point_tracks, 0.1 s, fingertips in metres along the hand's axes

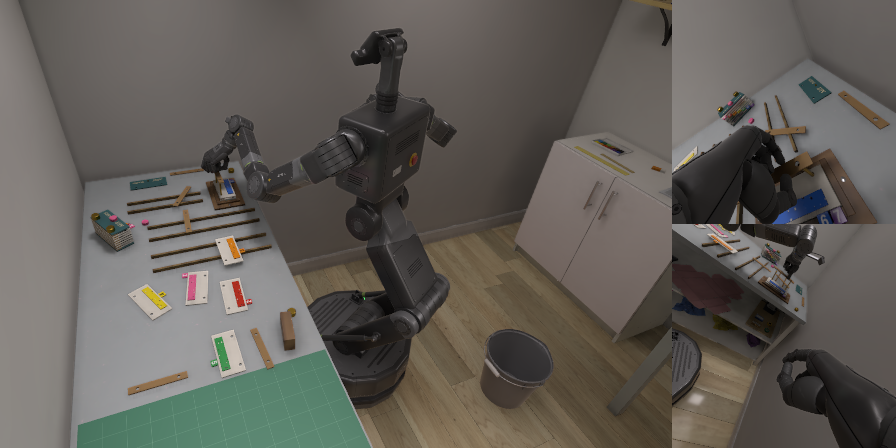R 94 -395 1924, -6 80 60, -97 8 -21, 0, tips 33 78 94, 29 110 121, 6 40 64, -10 38 58, -22 38 54. L -469 -201 1704, -10 74 66, 89 -23 39, 6, tips 17 -31 107, 18 -61 108, 6 -43 69, -10 -41 61, -21 -40 55. Base. Camera 1811, 6 -79 -61
0: (358.9, 107.5, 1.852)
1: (358.6, 133.4, 1.926)
2: (354.2, 133.6, 1.922)
3 thumb: (0.033, 0.078, 0.094)
4 index: (0.029, 0.110, 0.121)
5 middle: (0.006, 0.040, 0.064)
6 ring: (-0.010, 0.038, 0.058)
7 little: (-0.022, 0.038, 0.054)
10: (212.4, 145.1, 1.625)
11: (218.3, 170.9, 1.709)
12: (211.7, 172.1, 1.699)
13 thumb: (0.017, -0.031, 0.107)
14 index: (0.018, -0.061, 0.108)
15 middle: (0.006, -0.043, 0.069)
16 ring: (-0.010, -0.041, 0.061)
17 little: (-0.021, -0.040, 0.055)
base: (0.000, 0.000, 0.000)

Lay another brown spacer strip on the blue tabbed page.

3 thumb: (0.033, 0.078, 0.095)
4 index: (0.029, 0.110, 0.122)
7 little: (-0.022, 0.038, 0.055)
10: (212.4, 146.1, 1.627)
11: (218.0, 171.8, 1.711)
12: (212.1, 172.9, 1.702)
13 thumb: (0.017, -0.033, 0.106)
14 index: (0.018, -0.058, 0.106)
16 ring: (-0.010, -0.041, 0.062)
17 little: (-0.021, -0.040, 0.054)
